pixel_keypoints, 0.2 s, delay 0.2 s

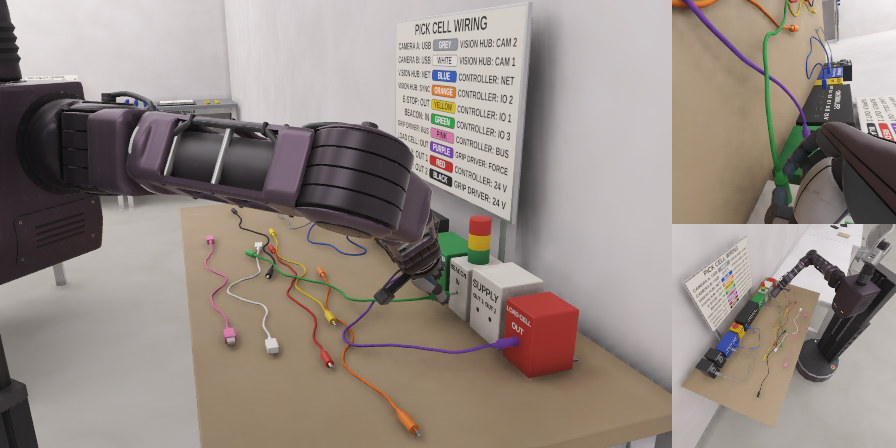R 166 119 884, 61 68 40, -29 -28 92, 3, tips 14 27 90, 15 48 92, 5 38 53, -8 36 47, -18 35 43. Base. Camera 417, -2 -95 -30

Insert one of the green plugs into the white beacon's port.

R563533502608610504602603499t500505498i500495497m500500500r500500500l501499501 B500500500
